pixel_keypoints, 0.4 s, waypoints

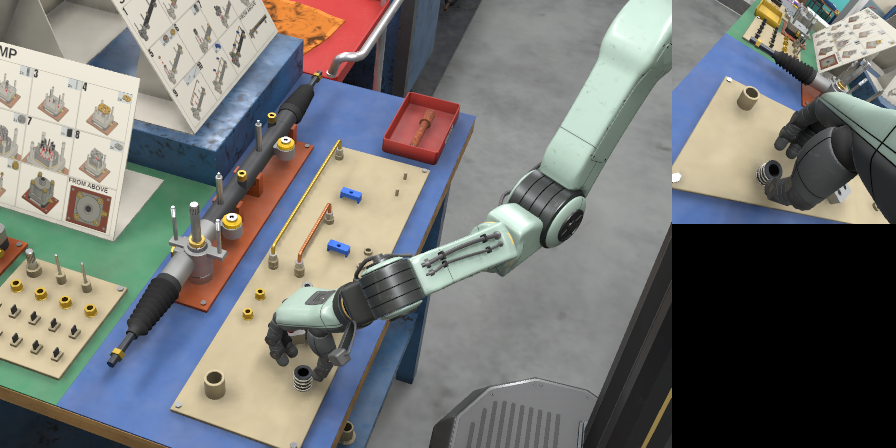R -51 211 1347, -5 73 68, -81 -43 40, 39, tips 19 27 149, 31 85 150, 8 85 150, -13 49 80. Camera 2034, 5 -73 -68

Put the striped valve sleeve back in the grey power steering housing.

R468645515481735514451707514t500500500i500500501m500500500r500499500
